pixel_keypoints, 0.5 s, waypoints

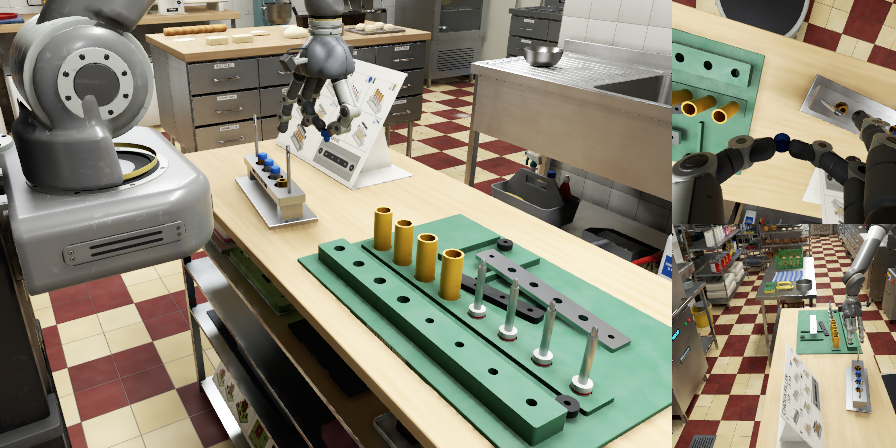R -19 -179 1098, 0 90 43, -68 -32 66, 13, tips 0 -22 158, 30 95 177, 0 15 161, -30 94 176. Base. Camera 1375, 0 -90 -44

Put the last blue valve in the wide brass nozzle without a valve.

R449288594456375597447373583t500505497i500500500m500492496r500500500 B500500500
